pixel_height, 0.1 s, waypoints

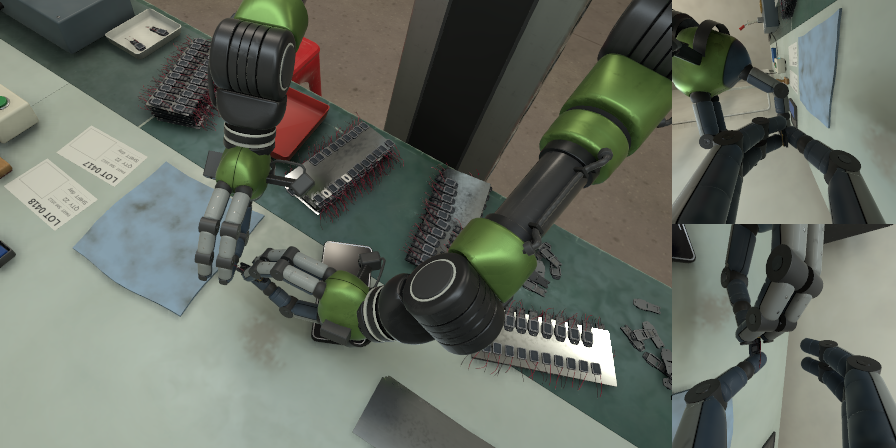R -90 489 248, -16 44 -89, -7 -90 -43, 37, tips 0 -28 146, 12 26 146, -12 26 146. L -48 509 252, -89 17 42, 7 97 -25, 0, tips 0 8 145, 12 -6 146, -12 -8 146. Camera 621, 7 84 54, 100 -9 0

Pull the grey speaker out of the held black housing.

R221268133500500500499t500500500i500500500m500500500 L259274112494499487501t500495498i500504498m500504498
